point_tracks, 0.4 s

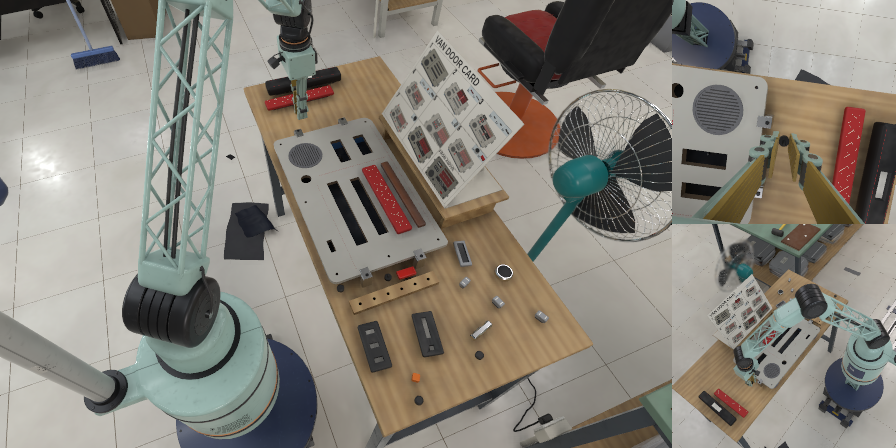R -118 -380 1395, 0 57 82, -36 -77 53, 18. Base. Camera 1036, 0 -57 -82
0: (297.2, 78.2, 1.296)
1: (301.5, 112.6, 1.385)
2: (297.9, 105.4, 1.405)
base: (0.000, 0.000, 0.000)

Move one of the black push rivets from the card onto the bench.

0: (291.6, 76.6, 1.343)
1: (295.6, 109.0, 1.434)
2: (293.1, 103.9, 1.449)
